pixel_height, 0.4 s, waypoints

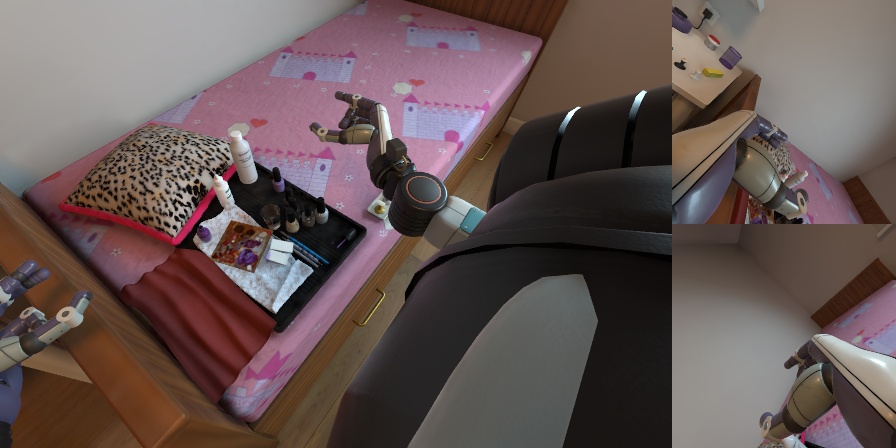R -9 321 469, -89 -1 46, 45 -13 88, 43, tips 15 5 122, 15 90 122, 6 36 87, -9 32 79, -18 32 71. L -320 333 154, 44 5 90, 90 -8 -44, 71, tips 15 -5 122, 24 -91 122, 6 -90 123, -9 -31 78, -19 -32 71. Camera 683, 0 81 59, 100 0 0

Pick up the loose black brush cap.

R299114372517472489485t500510500i500490501m501500500r500500500l501500500 L077241346497514521473t500488500i500517501m501515500r500500500l501500500
